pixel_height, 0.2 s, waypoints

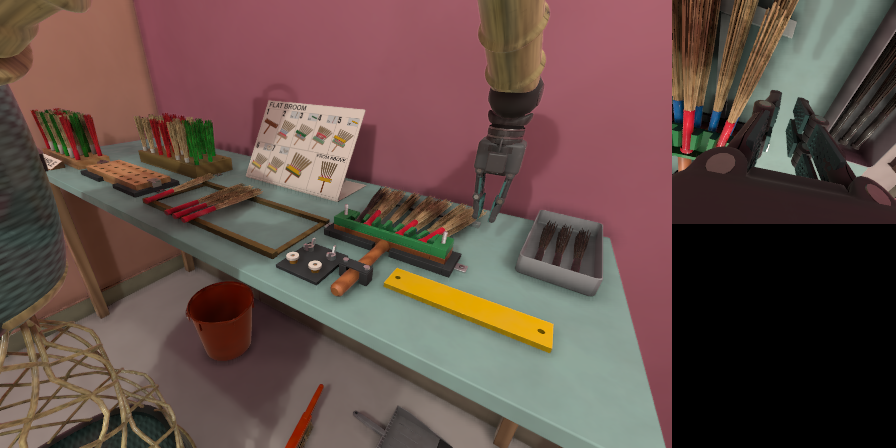R 331 266 614, 1 100 0, 84 -1 -54, 19. Base. Camera 355, 1 45 89, 100 -2 0

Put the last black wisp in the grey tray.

R458204088500496501500 B500500500
